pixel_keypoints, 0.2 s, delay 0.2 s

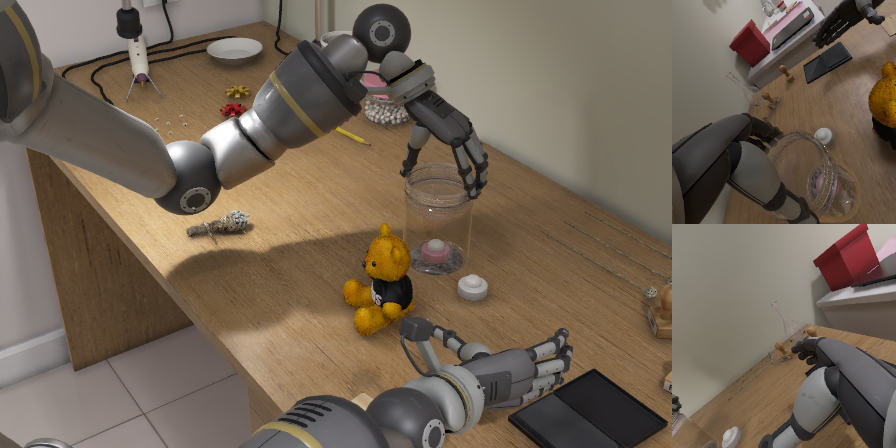R 172 115 934, 9 -34 94, 100 5 -8, 81, tips 13 -26 94, 18 104 95, 3 105 95, -11 105 93, -25 101 75. L 134 -57 1147, 1 84 54, -84 -28 46, 81, tips 12 10 103, 18 -90 104, 3 -88 105, -11 -84 102, -23 -82 88. Camera 692, -1 -84 -54

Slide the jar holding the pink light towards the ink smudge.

R672747501t500500501i500500499m500500500r500500500l500500500 L606315505574423508627460500t500448498i499529504m501517501r501508501
